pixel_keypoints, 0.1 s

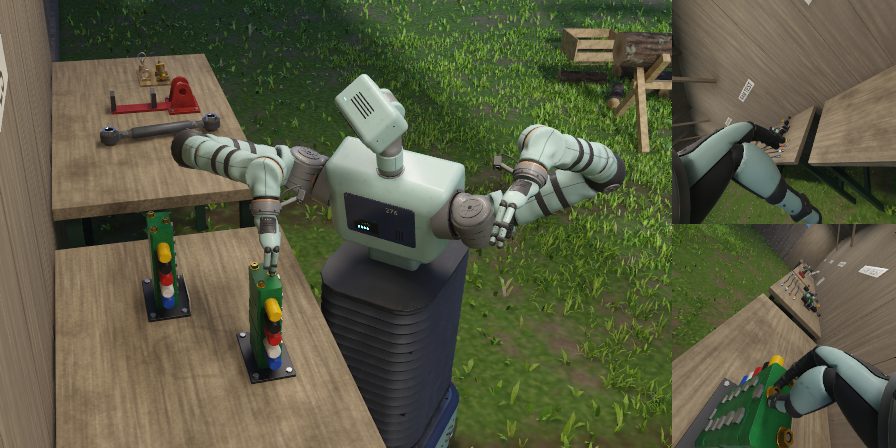R -136 95 1652, -5 86 50, 8 50 -86, 2, tips 12 28 105, 14 48 106, 6 38 58. L 314 26 1478, -18 96 22, 42 -13 90, 81, tips 13 11 103, 20 -88 105, 5 -90 105. Base. Camera 1157, 4 -86 -51

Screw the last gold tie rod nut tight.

R436492500435561502435571499t502498500i499502500m500500500 L679427500670513500658525500t500500500i500498499m500500500 B500500500
